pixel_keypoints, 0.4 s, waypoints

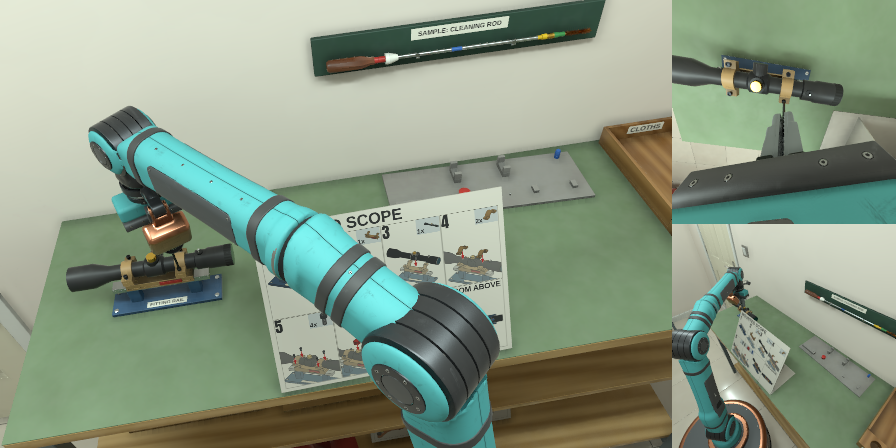R -303 30 1007, 7 70 71, 86 -41 32, 4. Base. Camera 1757, -7 -69 -72

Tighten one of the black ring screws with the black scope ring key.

R312455504326532503340522505 B500500500
